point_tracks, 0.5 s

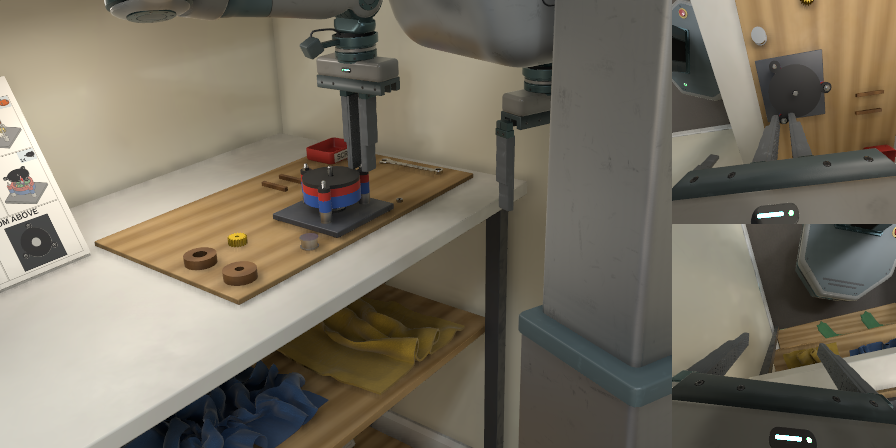R 325 -50 1230, 7 92 39, -89 23 -39, 128. L 41 -100 1242, 6 92 39, -74 -21 63, 17. Base. Camera 486, -7 -92 -39
0: (543.4, 117.4, 1.184)
1: (576.6, 181.4, 1.259)
2: (502.9, 201.3, 1.201)
10: (356.8, 86.3, 1.195)
11: (352.0, 158.6, 1.254)
12: (369.9, 162.4, 1.230)
base: (0.000, 0.000, 0.000)

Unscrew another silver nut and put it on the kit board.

0: (543.3, 117.4, 1.184)
1: (576.5, 181.4, 1.259)
2: (502.8, 201.4, 1.201)
10: (357.0, 85.7, 1.195)
11: (365.3, 156.4, 1.257)
12: (356.3, 163.6, 1.226)
